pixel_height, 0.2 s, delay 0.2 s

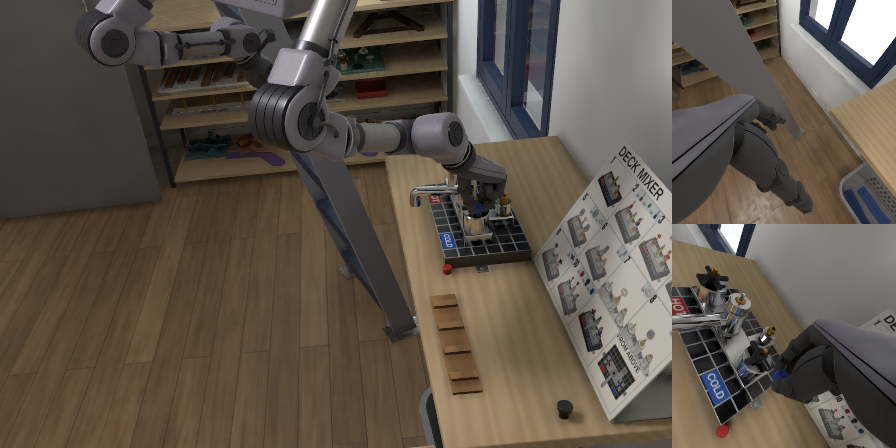R 211 724 1107, 0 100 0, 85 0 52, 9, tips 15 35 125, 22 59 126, 5 58 125, -11 40 60, -27 38 55. L -181 649 1519, 42 84 -34, -10 -33 -94, 96, tips 15 12 123, 26 -105 124, 5 -106 125, -16 -106 122, -40 -102 103. Base. Camera 867, -5 56 83, 100 10 0

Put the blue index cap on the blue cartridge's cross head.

R474189151500469500491t503519493i499488496m500492497r500501496l500501498 L288102219 B500500500
